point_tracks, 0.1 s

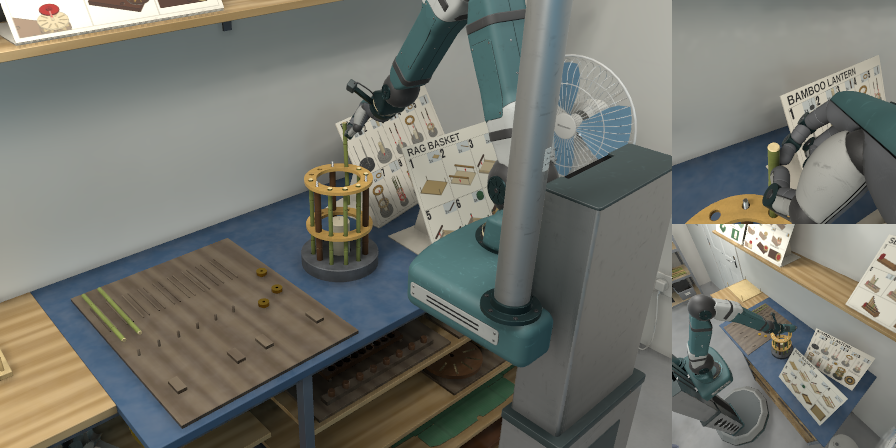R 25 -208 1630, -57 65 50, 19 -49 85, 0, tips 18 36 107, 20 55 108, 7 45 62. Base. Camera 1764, -2 -88 -48
0: (376.4, 96.5, 1.570)
1: (345.0, 136.1, 1.621)
2: (346.5, 132.8, 1.638)
3: (0.018, 0.036, 0.107)
4: (0.020, 0.055, 0.108)
5: (0.007, 0.045, 0.062)
base: (0.000, 0.000, 0.000)

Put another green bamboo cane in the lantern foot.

0: (376.3, 96.3, 1.571)
1: (345.0, 136.0, 1.622)
2: (346.6, 132.8, 1.639)
3: (0.019, 0.045, 0.102)
4: (0.021, 0.048, 0.104)
5: (0.007, 0.045, 0.063)
